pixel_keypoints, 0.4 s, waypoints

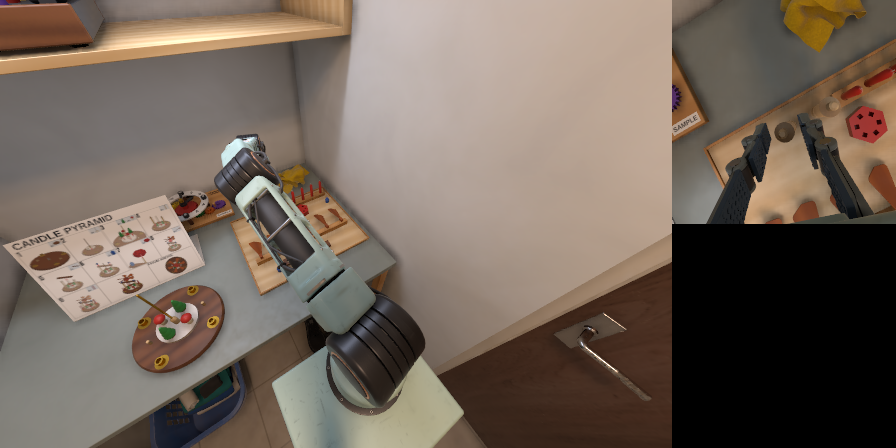R -310 -146 979, -11 38 92, 96 -21 20, 39. Base. Camera 789, 0 -67 -74

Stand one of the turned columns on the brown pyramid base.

R424428509424452509434450506 B500500500
